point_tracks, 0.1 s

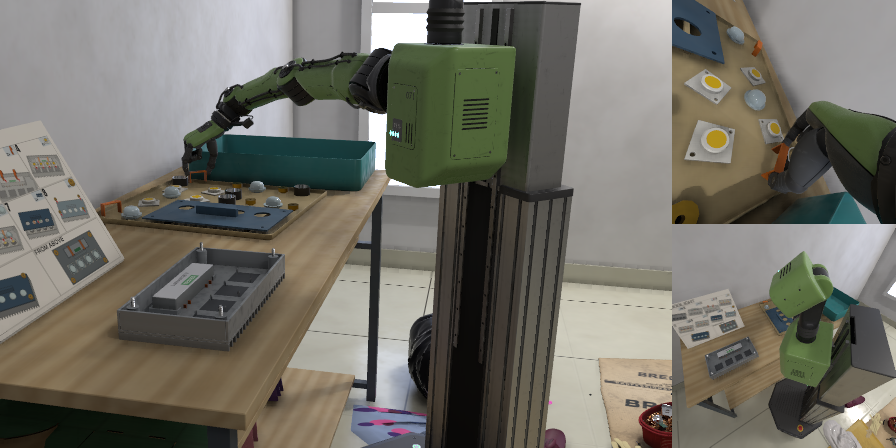R -377 -145 1915, -17 90 40, -86 6 -51, 26, tips 15 18 124, 15 75 125, 6 44 64, -10 41 57. Base. Camera 461, 2 -96 -28
0: (200.6, 127.7, 1.867)
1: (204.6, 169.5, 1.927)
2: (188.2, 169.9, 1.903)
3: (0.015, 0.018, 0.124)
4: (0.015, 0.075, 0.125)
5: (0.006, 0.044, 0.064)
6: (-0.010, 0.041, 0.057)
base: (0.000, 0.000, 0.000)

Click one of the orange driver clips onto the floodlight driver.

0: (200.3, 119.5, 1.860)
1: (201.9, 161.9, 1.916)
2: (190.6, 162.1, 1.900)
3: (0.016, 0.034, 0.121)
4: (0.016, 0.059, 0.123)
5: (0.006, 0.045, 0.063)
6: (-0.010, 0.043, 0.056)
